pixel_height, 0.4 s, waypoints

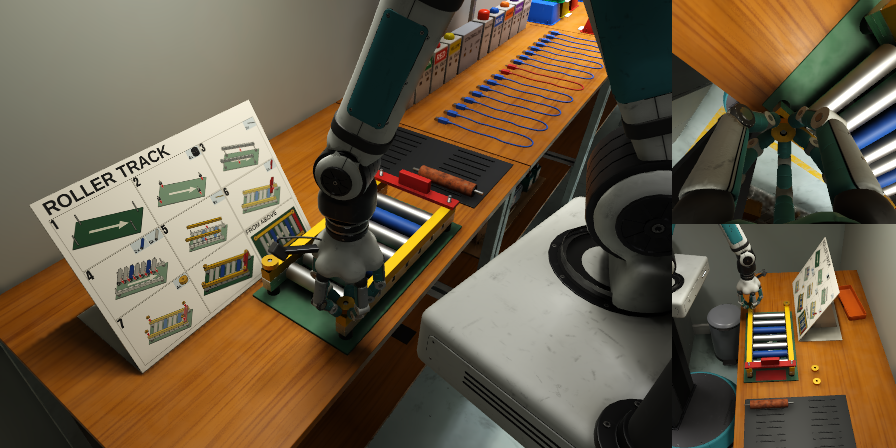R 11 583 528, 0 100 0, 75 0 67, 23, tips 0 -21 145, 20 -5 146, 11 15 146, -10 15 146, -19 -5 146. Base. Camera 662, -1 63 78, 100 1 0

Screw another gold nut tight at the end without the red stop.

R345302079500592500501t500499500i501500500m500501500r500501500l499500500 B500500500
